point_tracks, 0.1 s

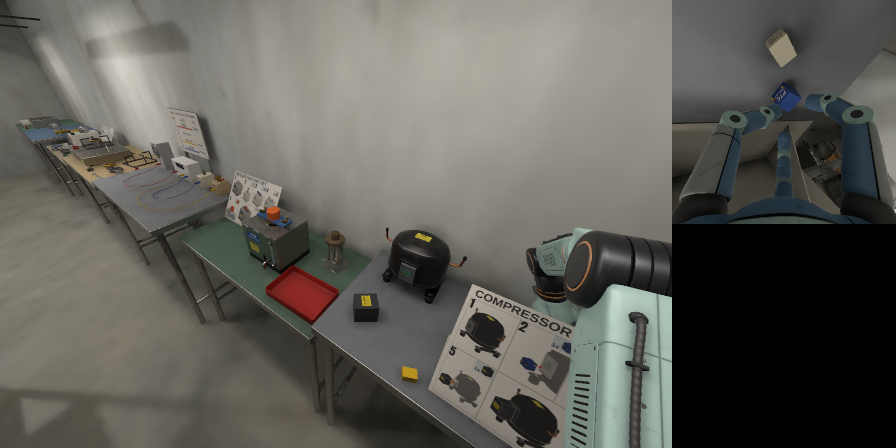R 604 327 641, 29 94 20, 64 -4 -77, 40, tips 0 -11 146, 31 18 147, -31 18 147. Base. Camera 699, 0 -84 -55
0: (552.9, 305.3, 0.617)
1: (543.0, 339.9, 0.664)
2: (573.1, 347.7, 0.618)
3: (0.000, -0.011, 0.146)
4: (0.031, 0.018, 0.147)
5: (-0.031, 0.018, 0.147)
base: (0.000, 0.000, 0.000)

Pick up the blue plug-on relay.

0: (551.9, 306.3, 0.622)
1: (542.5, 340.5, 0.669)
2: (571.5, 350.1, 0.619)
